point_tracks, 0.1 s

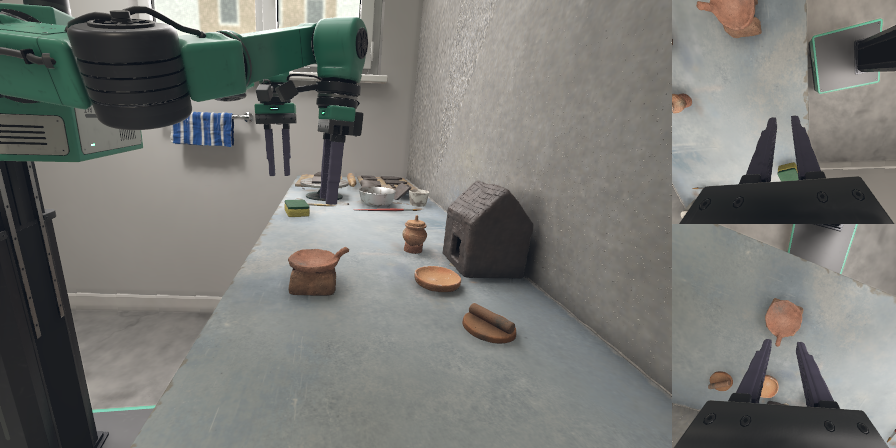R -12 -50 576, -10 96 27, -25 -28 93, 36. L -123 -118 757, 2 97 26, -100 2 -1, 21. Camera 284, 3 -96 -29
0: (334.5, 118.2, 0.544)
1: (331.6, 196.6, 0.550)
2: (323.9, 189.9, 0.602)
10: (275.1, 111.8, 0.725)
11: (269.3, 169.5, 0.757)
12: (287.9, 169.1, 0.757)

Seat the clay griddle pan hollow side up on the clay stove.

done
